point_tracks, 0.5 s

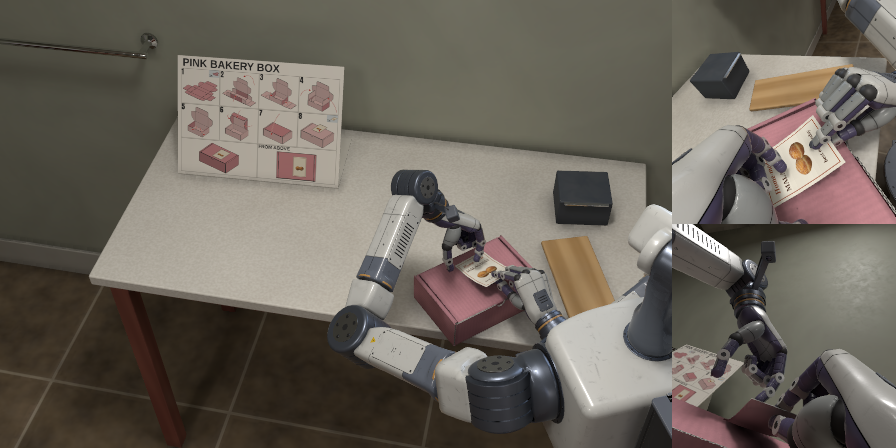R 339 111 1862, -51 -28 81, -13 -91 -40, 0, tips 15 41 124, 18 51 126, 6 45 62, -10 43 56, -22 42 51. L 269 77 1873, 8 89 44, -87 28 -40, 34, tips 15 -13 124, 15 -80 125, 6 -43 74, -10 -41 66, -21 -39 60. Camera 1540, -5 -69 -72
0: (536.9, 295.8, 1.765)
1: (497.2, 280.1, 1.866)
2: (496.7, 271.7, 1.858)
3: (0.015, 0.041, 0.124)
4: (0.018, 0.051, 0.126)
5: (0.006, 0.045, 0.062)
6: (-0.010, 0.043, 0.056)
7: (-0.022, 0.042, 0.051)
10: (461.7, 208.4, 1.820)
11: (452.2, 263.6, 1.862)
12: (473.0, 256.1, 1.883)
13: (0.015, -0.013, 0.124)
14: (0.015, -0.080, 0.125)
15: (0.006, -0.043, 0.074)
16: (-0.010, -0.041, 0.066)
17: (-0.021, -0.039, 0.060)

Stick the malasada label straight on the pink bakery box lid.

0: (536.9, 295.7, 1.765)
1: (497.2, 280.1, 1.866)
2: (496.7, 271.6, 1.858)
3: (0.017, 0.050, 0.121)
4: (0.019, 0.040, 0.121)
7: (-0.021, 0.041, 0.052)
10: (469.4, 219.9, 1.841)
11: (459.9, 274.1, 1.884)
12: (480.4, 266.5, 1.905)
13: (0.015, -0.013, 0.125)
